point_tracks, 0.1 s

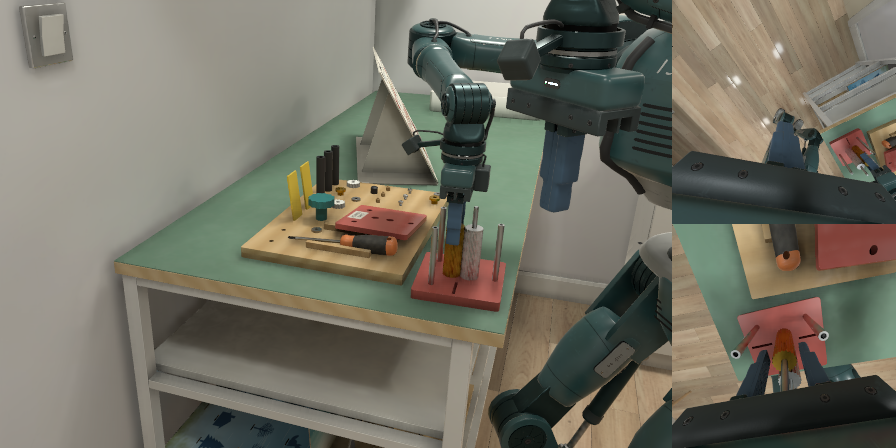R 194 12 1055, -1 92 39, 29 -37 88, 41. L 204 -25 602, -1 92 39, -45 -35 82, 0. Base. Camera 1310, 1 -92 -39
0: (460.5, 159.4, 1.008)
1: (451.6, 237.4, 1.028)
2: (456.4, 223.3, 1.082)
10: (574.4, 64.4, 0.556)
11: (546.9, 192.4, 0.611)
12: (562.5, 199.2, 0.594)
base: (0.000, 0.000, 0.000)

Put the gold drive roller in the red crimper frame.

0: (460.7, 156.1, 1.006)
1: (451.8, 234.5, 1.025)
2: (456.7, 220.0, 1.080)
10: (574.4, 64.3, 0.556)
11: (546.8, 192.2, 0.611)
12: (562.7, 199.1, 0.594)
